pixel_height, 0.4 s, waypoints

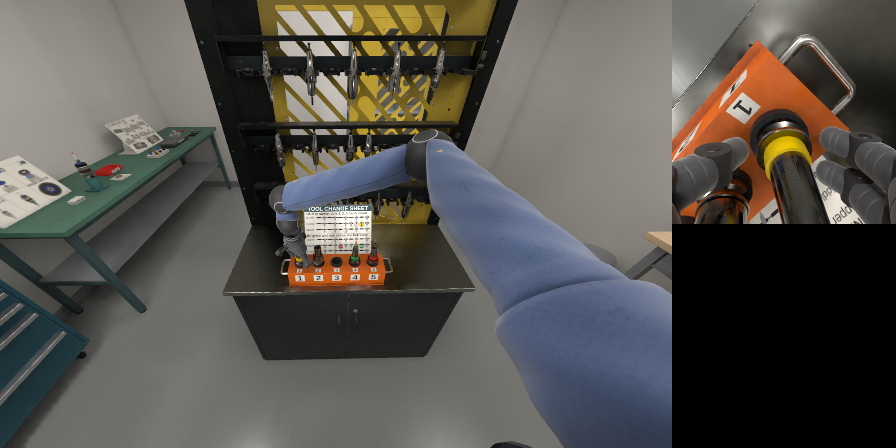R -157 721 673, 2 96 27, -65 -19 73, 57, tips 0 -41 177, 15 39 178, -15 39 178. Base. Camera 837, 0 62 78, 100 0 0

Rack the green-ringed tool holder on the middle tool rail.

R297245189t500502500i500498500m500499500
